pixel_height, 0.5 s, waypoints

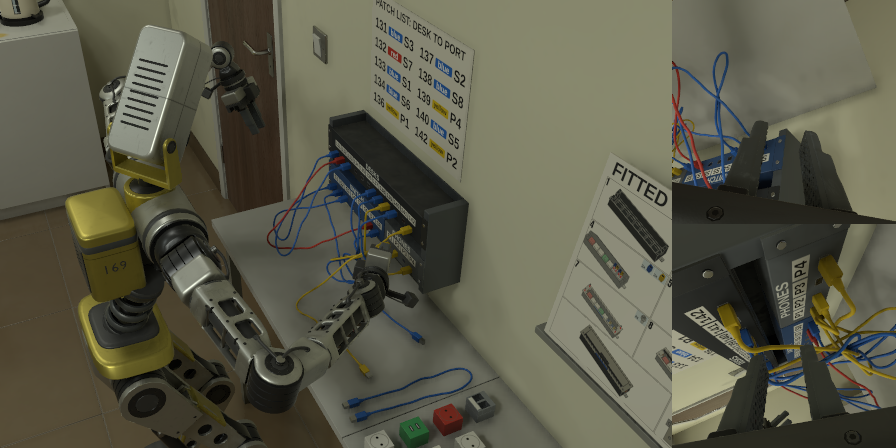R 98 1000 1312, 22 21 95, -17 97 -18, 28. L -213 941 1798, 40 91 -14, 33 0 94, 28. Base. Camera 1245, 0 57 82, 100 0 0

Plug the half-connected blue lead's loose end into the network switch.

R391295172452505543500 L256126304 B500500500
